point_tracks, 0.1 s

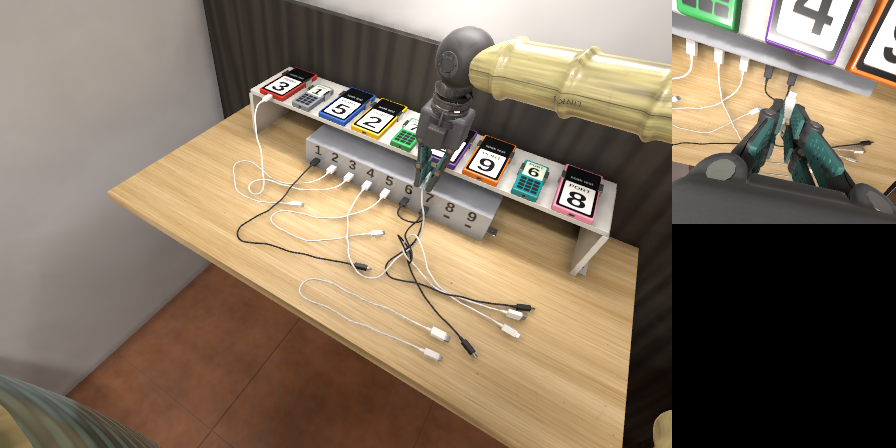R 182 -94 740, -6 68 73, 84 43 -32, 11. Camera 1427, 6 -68 -73
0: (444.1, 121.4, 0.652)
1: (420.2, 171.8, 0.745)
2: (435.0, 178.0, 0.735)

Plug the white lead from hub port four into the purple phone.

0: (444.2, 118.8, 0.658)
1: (424.0, 169.4, 0.752)
2: (433.3, 173.3, 0.745)
